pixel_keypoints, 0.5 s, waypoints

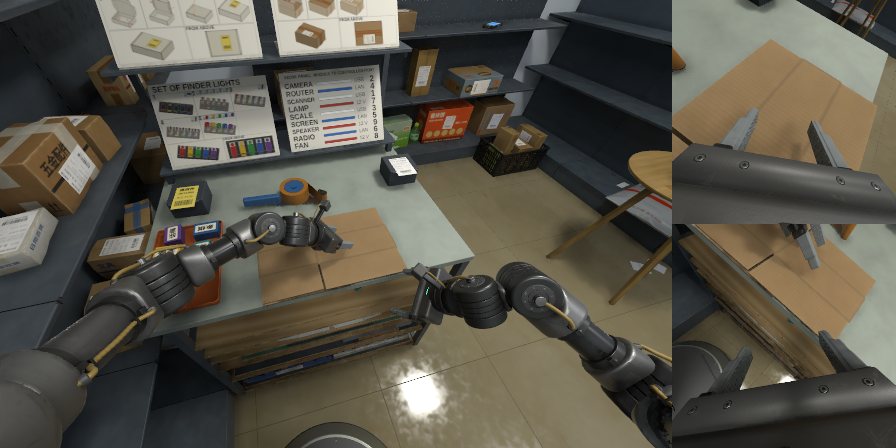R 165 168 664, -44 14 89, 37 -87 33, 93. L 16 41 834, 57 11 81, 64 56 -52, 70. Base. Head 0 47. Camera 697, 0 -68 -73

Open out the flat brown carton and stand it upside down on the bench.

R557571594538589622525536553 L480513499514530499495505500 B500500500
